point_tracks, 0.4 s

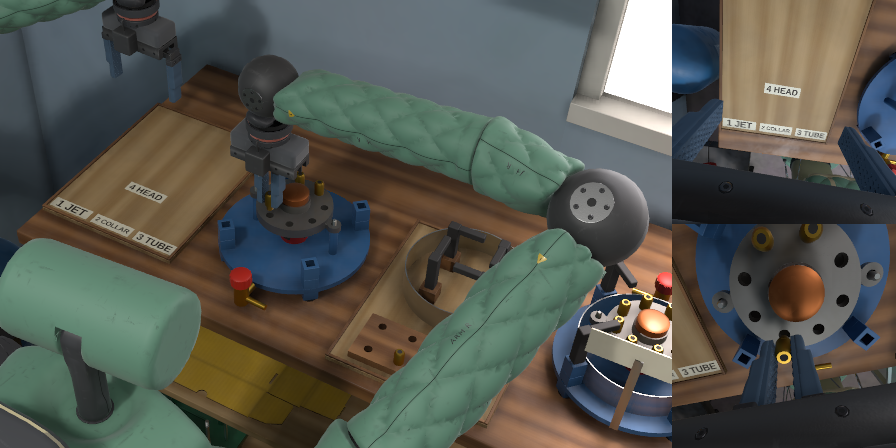R -103 -43 1570, -4 73 68, 88 35 -32, 14. L -309 -231 1635, -4 73 69, 85 38 -36, 110. Camera 1188, 4 -73 -69
0: (268.5, 134.4, 1.488)
1: (259.5, 191.4, 1.576)
2: (278.4, 199.0, 1.565)
10: (136.9, 15.8, 1.552)
11: (176.2, 93.5, 1.612)
12: (113.0, 67.1, 1.658)

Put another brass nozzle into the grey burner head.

0: (268.4, 135.9, 1.489)
1: (263.1, 194.3, 1.575)
2: (274.3, 198.7, 1.568)
10: (136.7, 15.7, 1.552)
11: (176.0, 93.4, 1.611)
12: (112.7, 67.0, 1.658)
